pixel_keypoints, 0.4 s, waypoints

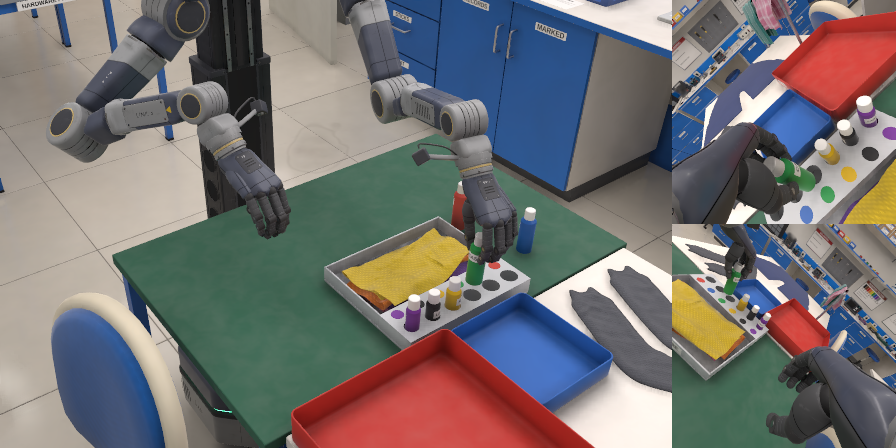R -122 -4 1363, 7 86 51, 73 30 -61, 43, tips 15 18 124, 21 76 126, 4 75 126, -13 76 122, -27 78 109. L 257 49 1381, -2 84 55, -41 -51 76, 24, tips 15 -27 124, 21 -67 125, 4 -66 125, -13 -61 121, -28 -63 109. Base. Camera 958, 0 -82 -57

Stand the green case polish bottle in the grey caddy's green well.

R423405500419486501444504499t500500500i500500500m500499500r500500500l500500500 L646469496633547492643561499t502483495i499512496m500505498r500500500l500499500 B500500500
